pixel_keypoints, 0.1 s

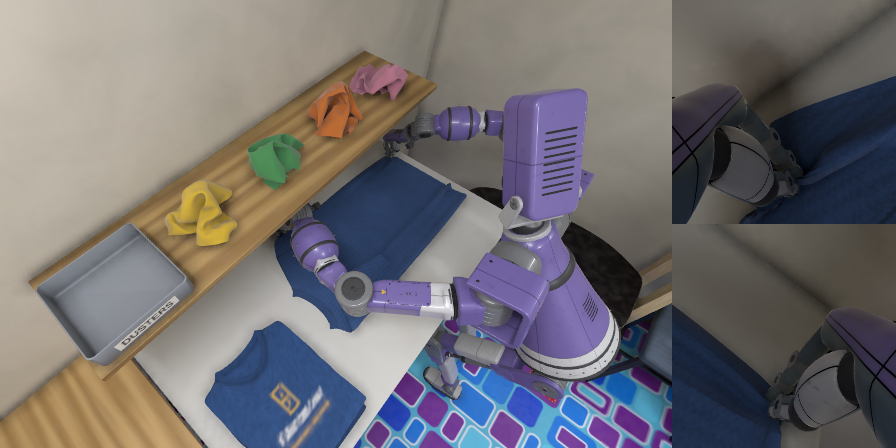R 218 -280 1426, -1 56 83, -76 -54 35, 0, tips 15 42 124, 22 52 126, 6 51 125, -13 47 122. L -180 19 1226, 0 55 83, 76 54 -36, 0, tips 14 -41 125, 22 -50 126, 4 -51 126, -13 -47 121. Base. Camera 1826, 0 -56 -83

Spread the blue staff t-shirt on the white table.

R557359496556396496552392497t507542473i496472485m499487493r500500500 L443475494449509494445504494t508456473i496526485m500514492r500500500
